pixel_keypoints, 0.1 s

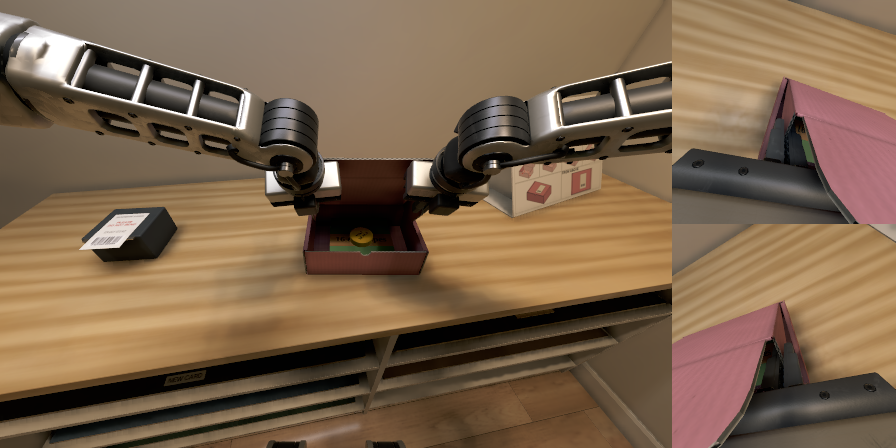R 166 -34 442, -1 29 96, 99 11 -3, 3. L -48 -34 444, 1 28 96, 99 -10 2, 3. Base. Head 0 40. Camera 402, 0 -77 -64

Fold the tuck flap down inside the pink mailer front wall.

R610465534576493529584495530 L465465530480493526471494527 B500500500
